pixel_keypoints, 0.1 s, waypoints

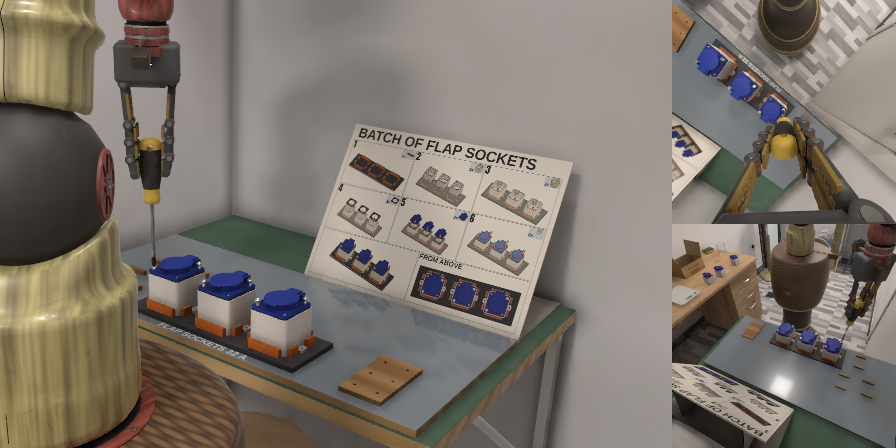R -280 -92 1210, -4 95 31, -99 0 -15, 31. Camera 559, 5 -95 -31

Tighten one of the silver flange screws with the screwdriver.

R313289499327406506302410492
